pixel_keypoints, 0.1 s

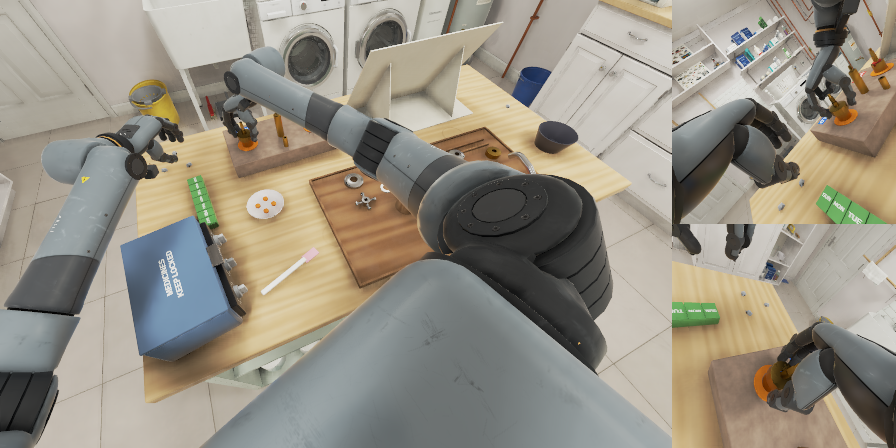R -259 -256 770, -1 58 82, -90 -36 25, 41, tips 17 17 124, 26 75 125, 6 75 125, -13 40 65. L -389 -183 649, 4 10 99, -8 99 -10, 32, tips 17 -23 124, 26 -71 125, 6 -71 124, -15 -71 121. Base. Head -40 57. Camera 589, 0 -55 -83

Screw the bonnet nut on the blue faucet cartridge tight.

R396302498417365505399362491t500506500i500495500m500495500r500500502 L300350500337402500340367501t500500500i500500500m500501500r500500500 B500500500
